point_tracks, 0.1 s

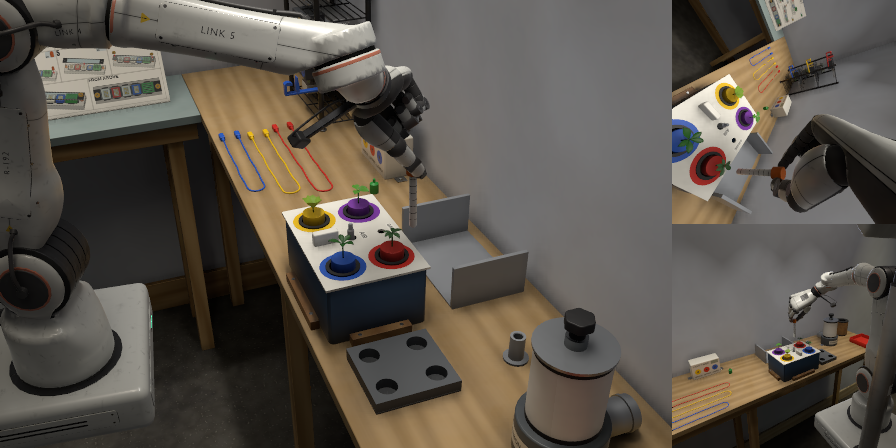R 119 -96 1157, 59 63 51, -20 -50 84, 5, tips 22 48 176, 22 84 178, 9 64 89, -14 60 80, -31 59 72. Base. Camera 800, -3 -85 -52
0: (367.6, 106.6, 1.096)
1: (413.8, 164.8, 1.146)
2: (409.2, 157.9, 1.167)
3: (0.022, 0.048, 0.176)
4: (0.022, 0.084, 0.178)
5: (0.009, 0.064, 0.089)
6: (-0.014, 0.060, 0.080)
7: (-0.031, 0.059, 0.072)
base: (0.000, 0.000, 0.000)

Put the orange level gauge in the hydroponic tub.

0: (346.4, 103.8, 1.121)
1: (390.6, 157.8, 1.182)
2: (386.0, 152.6, 1.198)
3: (0.023, 0.062, 0.172)
4: (0.024, 0.071, 0.173)
7: (-0.030, 0.059, 0.073)
